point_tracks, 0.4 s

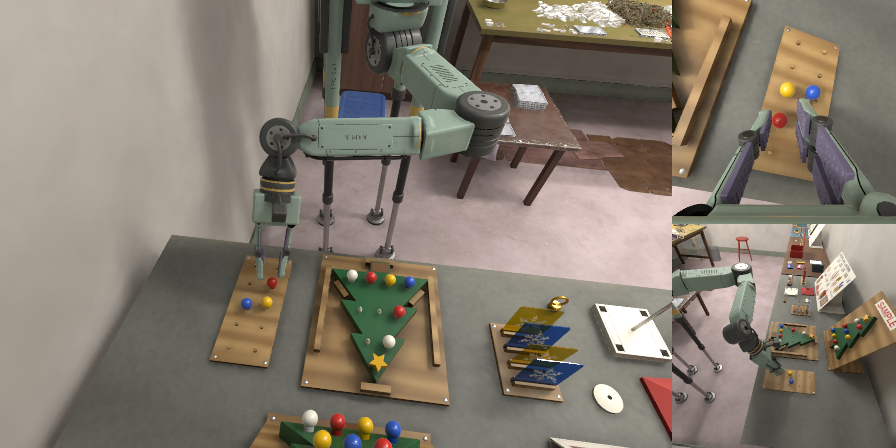R -126 84 680, -12 96 25, -97 -6 -25, 28. Camera 1392, 4 -67 -74
0: (274.9, 205.9, 0.650)
1: (282.4, 266.2, 0.685)
2: (257.7, 265.5, 0.674)

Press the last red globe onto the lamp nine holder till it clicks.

0: (275.7, 209.5, 0.655)
1: (283.0, 269.2, 0.690)
2: (258.5, 268.6, 0.679)
